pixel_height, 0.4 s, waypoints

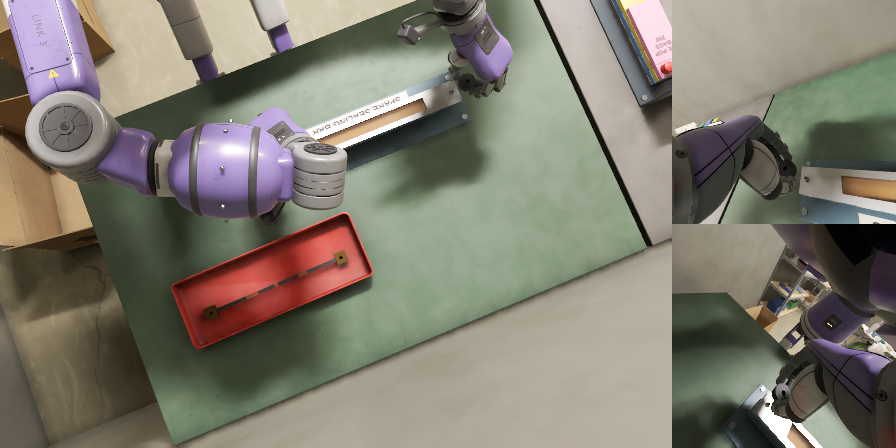R -92 840 195, -1 100 1, -60 -1 80, 20, tips 15 29 124, 23 64 125, 6 65 126, -10 43 56. L 222 838 314, 0 100 0, -83 0 56, 21, tips 15 -29 124, 23 -65 125, 6 -65 125, -10 -42 56. Base. Camera 933, 1 100 9, 100 -1 0

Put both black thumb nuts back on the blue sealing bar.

R277157080499481500485t501515496i499494499m500491497r500499501 L457084086500449500485t501486496i499506498m500507498r500501500 B500500500
